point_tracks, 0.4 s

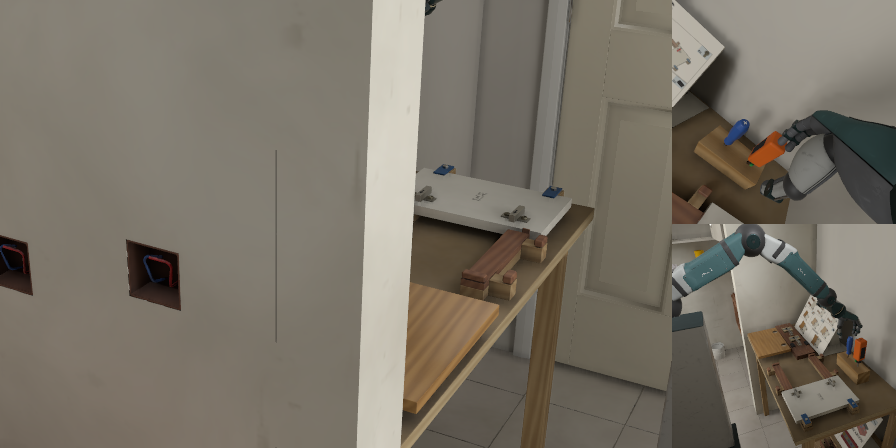R 72 -271 1955, -6 90 43, -87 -26 42, 56, tips 15 11 124, 24 82 125, 6 82 125. Base. Camera 825, 2 -91 -41
0: (380.8, 2.9, 1.904)
1: (394.7, 74.2, 1.939)
2: (356.6, 65.5, 1.971)
3: (0.015, 0.011, 0.124)
4: (0.024, 0.082, 0.125)
5: (0.006, 0.082, 0.125)
base: (0.000, 0.000, 0.000)

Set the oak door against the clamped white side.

0: (420.7, 27.9, 1.816)
1: (447.9, 92.7, 1.875)
2: (403.1, 94.0, 1.889)
4: (0.024, 0.083, 0.126)
5: (0.006, 0.083, 0.125)
